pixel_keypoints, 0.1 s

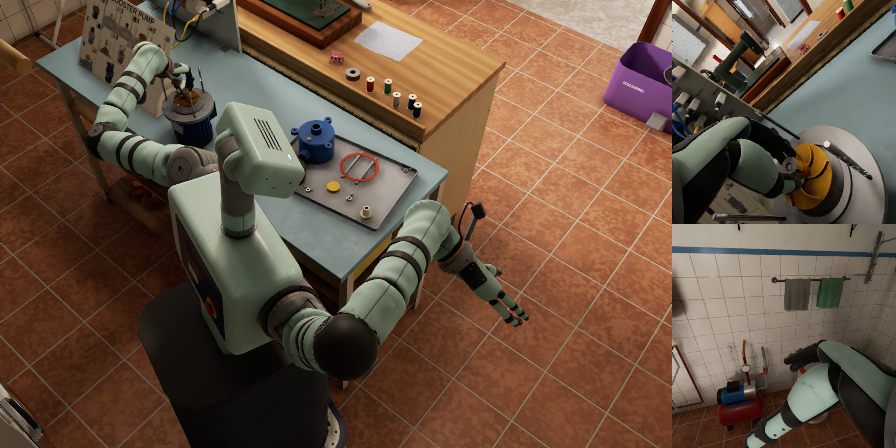R 306 124 1125, 68 30 67, 26 75 -61, 81, tips 13 -10 103, 18 89 104, 3 90 105. L -448 -396 1892, -1 62 78, -44 70 -57, 18, tips 13 -24 105, 20 -54 105, 6 -55 106. Base. Camera 1438, 1 -62 -79

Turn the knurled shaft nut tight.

R635578500659569500683639500i500500500 L342251500347303503351297498t501487496i499505498m499506497 B500500500
